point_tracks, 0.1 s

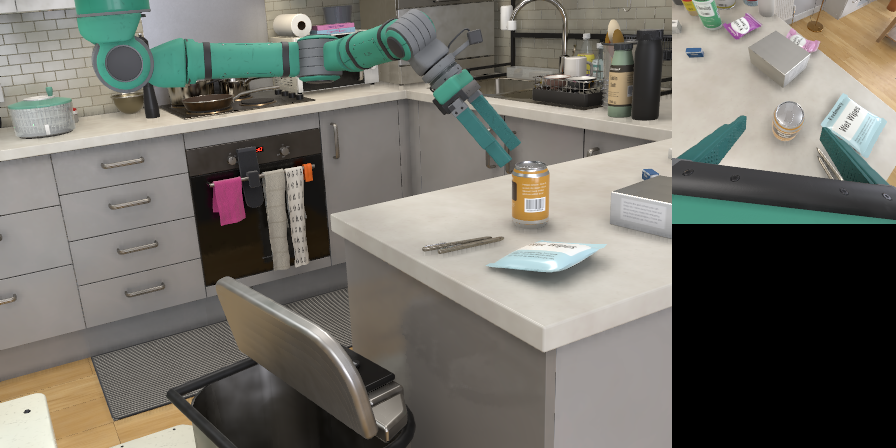R 313 -136 1276, 65 76 1, -35 31 -88, 124. Camera 1341, -8 -95 -31
0: (464.0, 98.7, 1.274)
1: (511.3, 140.6, 1.340)
2: (500.7, 158.0, 1.212)

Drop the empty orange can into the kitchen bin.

0: (477.6, 118.3, 1.271)
1: (523.9, 160.9, 1.325)
2: (515.6, 177.1, 1.219)
